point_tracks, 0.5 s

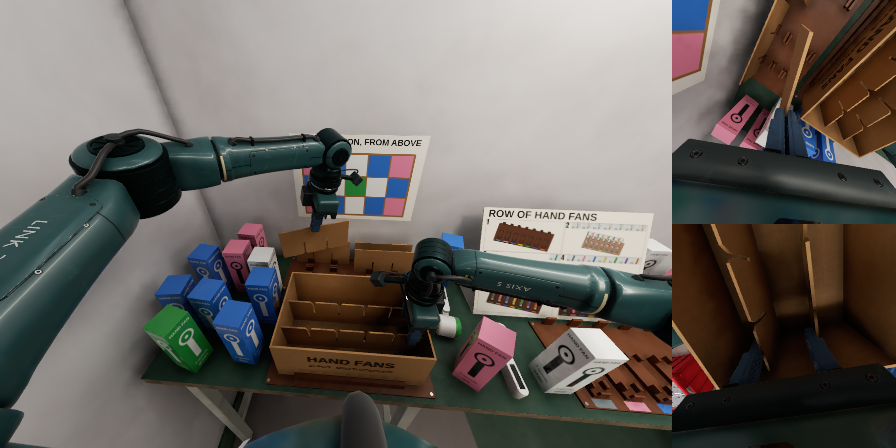R 163 230 504, 0 81 59, 7 -59 80, 53. L -53 5 570, -21 72 66, 27 69 -67, 2. Base. Head 5 36. Camera 576, 0 -81 -59
0: (419.7, 292.0, 0.433)
1: (410.8, 341.8, 0.474)
2: (404.6, 310.6, 0.533)
10: (322.6, 185.9, 0.491)
11: (315.1, 228.1, 0.563)
12: (313.3, 222.1, 0.577)
base: (0.000, 0.000, 0.000)
head: (0.087, 0.630)

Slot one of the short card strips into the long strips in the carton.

0: (419.8, 291.9, 0.433)
1: (410.9, 341.7, 0.475)
2: (404.7, 310.5, 0.533)
10: (319.5, 188.1, 0.455)
11: (313.7, 236.5, 0.516)
12: (309.1, 231.6, 0.528)
